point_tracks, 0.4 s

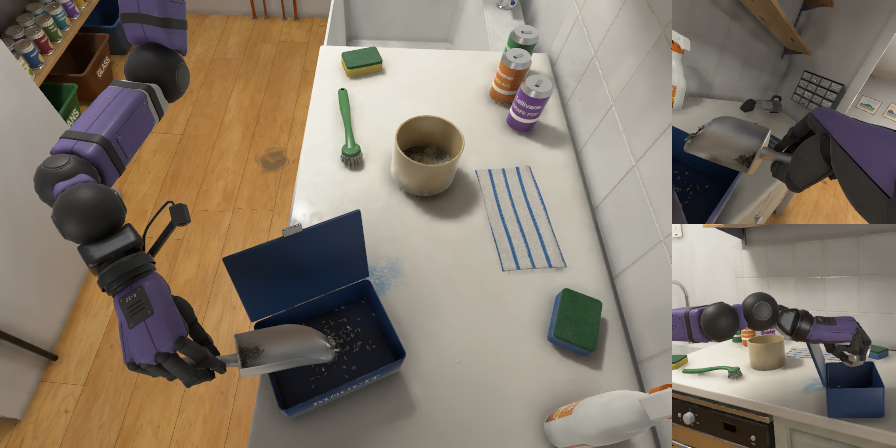R -156 174 524, 46 69 56, 30 47 -83, 10, tips 15 34 122, 23 59 122, 6 58 122, -8 29 64, -17 31 57. Base. Camera 710, -3 -53 -85
0: (142.3, 306.3, 0.457)
1: (210.5, 352.7, 0.536)
2: (211.8, 370.3, 0.512)
3: (0.015, 0.034, 0.122)
4: (0.023, 0.059, 0.122)
5: (0.006, 0.058, 0.122)
6: (-0.008, 0.029, 0.064)
7: (-0.017, 0.031, 0.057)
base: (0.000, 0.000, 0.000)

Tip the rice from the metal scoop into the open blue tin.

0: (177.2, 273.0, 0.458)
1: (222.5, 344.7, 0.521)
2: (225.8, 353.8, 0.504)
3: (0.020, 0.054, 0.113)
4: (0.021, 0.050, 0.119)
5: (0.006, 0.051, 0.119)
6: (-0.008, 0.029, 0.063)
7: (-0.016, 0.030, 0.058)
